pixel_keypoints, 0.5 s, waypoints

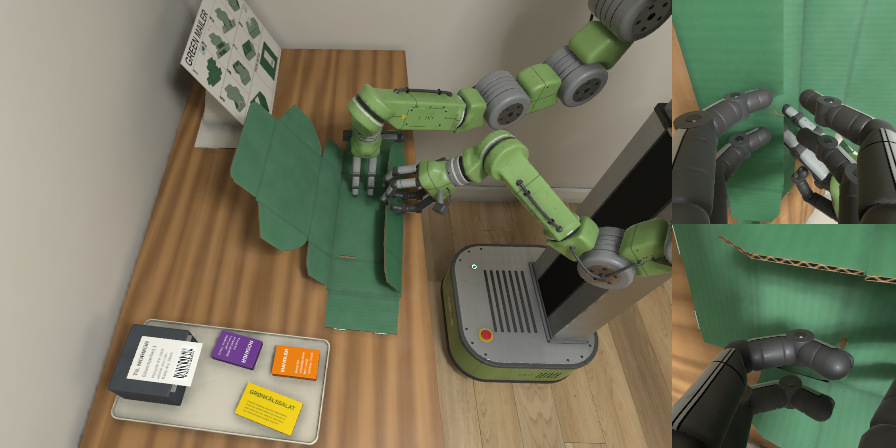R 68 -173 1115, 0 21 98, -3 98 -21, 66, tips 18 25 94, 18 107 125, -18 105 126, -18 22 98. L 125 -62 990, -75 27 61, -65 -49 -58, 20, tips 18 19 147, 18 -17 146, -18 -19 147, -18 19 147. Base. Camera 867, 0 -55 -83

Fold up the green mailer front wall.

R530373507527379504527419510t500500500i500493507m500497503r500500500 L649414458589431455600449461t500500500i500497501m500500500r500500500 B500500500
